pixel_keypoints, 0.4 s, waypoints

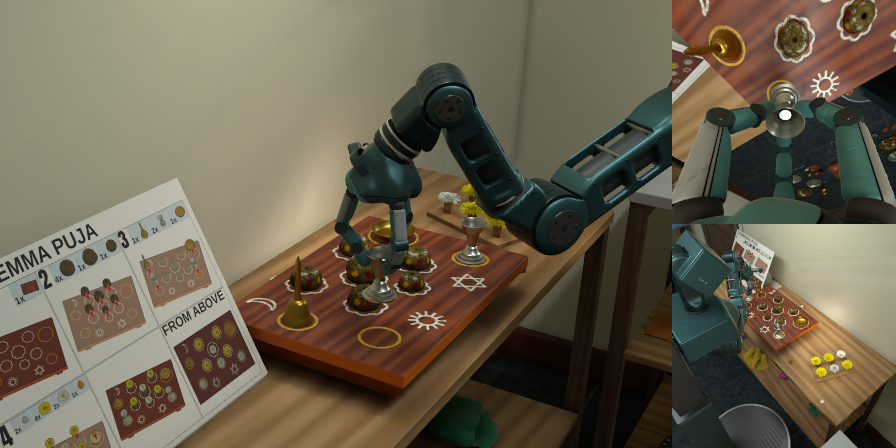R 60 45 1371, -3 91 40, 99 7 -10, 27, tips 0 -20 152, 20 11 152, -20 11 152. Base. Camera 763, 3 -92 -40

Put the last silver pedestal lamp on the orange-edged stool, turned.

R548475499533596497556598499t500508497i490494495m510494495 B500500500
